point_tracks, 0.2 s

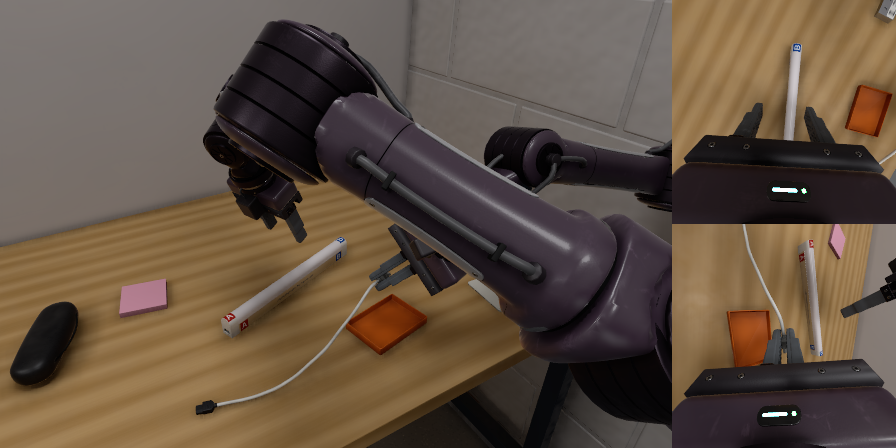R 69 83 718, -62 49 62, -53 -84 13, 7. L -88 6 816, 26 62 74, 78 31 -54, 60. Camera 541, -1 -86 -51
0: (440.3, 241.1, 0.644)
1: (385.3, 285.3, 0.716)
2: (375.7, 270.2, 0.720)
10: (257.0, 178.9, 0.727)
11: (301.1, 234.1, 0.795)
12: (267.3, 219.4, 0.838)

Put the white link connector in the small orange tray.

0: (434.2, 238.4, 0.651)
1: (386.5, 288.7, 0.721)
2: (378.8, 278.0, 0.726)
10: (251.8, 176.1, 0.721)
11: (296.6, 232.2, 0.788)
12: (262.8, 217.6, 0.831)
